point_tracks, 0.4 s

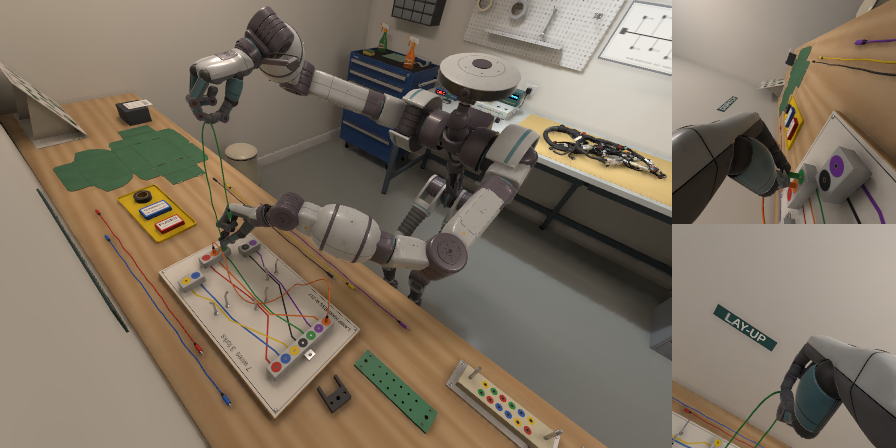R -286 -226 670, -39 85 36, -57 9 -82, 0, tips 24 50 134, 28 64 135, 9 55 78. L -343 46 928, -65 72 25, 67 69 -27, 0, tips 16 -48 153, 25 -66 155, 9 -55 79. Base. Camera 777, 11 -73 -67
0: (219.6, 65.4, 0.627)
1: (210.2, 122.3, 0.678)
2: (202.0, 120.6, 0.662)
3: (0.024, 0.050, 0.134)
4: (0.028, 0.064, 0.135)
5: (0.009, 0.055, 0.078)
10: (245.7, 209.2, 0.898)
11: (225.1, 240.2, 0.925)
12: (221.4, 235.6, 0.930)
13: (0.016, -0.048, 0.153)
14: (0.025, -0.066, 0.155)
15: (0.009, -0.055, 0.079)
base: (0.000, 0.000, 0.000)

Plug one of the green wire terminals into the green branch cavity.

0: (219.0, 65.9, 0.627)
1: (209.8, 122.8, 0.679)
2: (201.3, 121.1, 0.662)
3: (0.028, 0.071, 0.120)
4: (0.033, 0.045, 0.121)
5: (0.009, 0.056, 0.078)
10: (245.6, 213.0, 0.903)
11: (225.2, 243.5, 0.931)
12: (221.6, 238.9, 0.936)
13: (0.022, -0.065, 0.148)
14: (0.028, -0.046, 0.148)
15: (0.009, -0.056, 0.079)
